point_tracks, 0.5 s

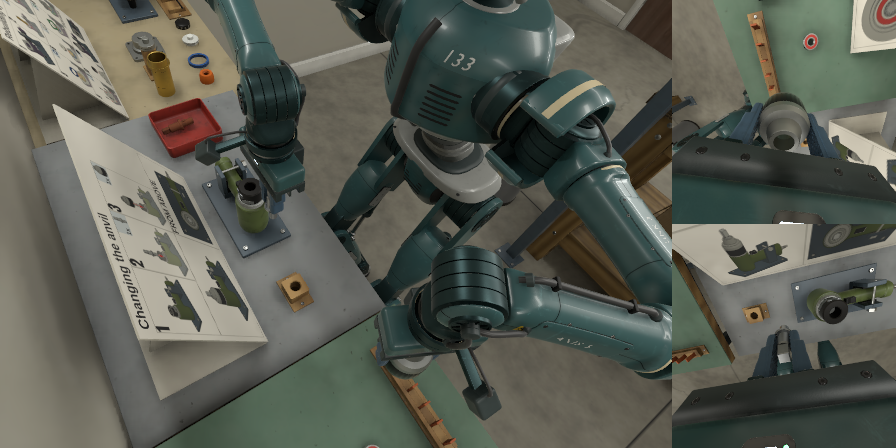R -102 -39 652, -11 54 83, -54 -74 41, 18. L 93 169 530, -11 54 84, -98 6 -16, 58. Base. Camera 737, 11 -54 -83
0: (270.1, 146.7, 0.552)
1: (277.2, 207.4, 0.644)
2: (266.0, 190.7, 0.659)
10: (435.1, 321.4, 0.430)
11: (377.6, 355.2, 0.524)
12: (434.2, 348.8, 0.537)
base: (0.000, 0.000, 0.000)

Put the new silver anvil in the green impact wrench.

0: (242.0, 109.5, 0.592)
1: (250.2, 167.8, 0.688)
2: (244.9, 159.9, 0.697)
10: (435.1, 320.8, 0.429)
11: (381.3, 354.4, 0.524)
12: (430.7, 348.8, 0.535)
